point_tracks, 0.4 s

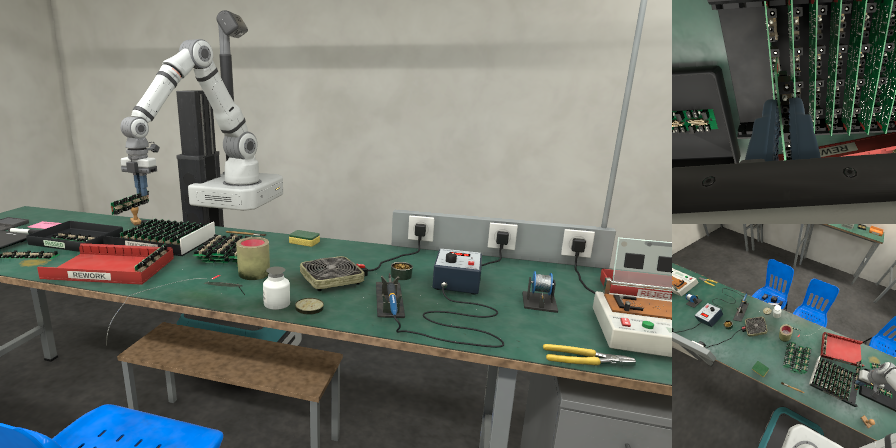R -683 -112 1693, -1 96 29, 96 9 -26, 8. Base. Camera 569, 0 -95 -30
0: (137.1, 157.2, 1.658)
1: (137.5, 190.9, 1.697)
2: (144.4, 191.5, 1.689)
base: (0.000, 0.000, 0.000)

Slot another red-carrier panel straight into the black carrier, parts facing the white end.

0: (137.9, 171.0, 1.723)
1: (139.2, 203.2, 1.761)
2: (143.8, 203.7, 1.755)
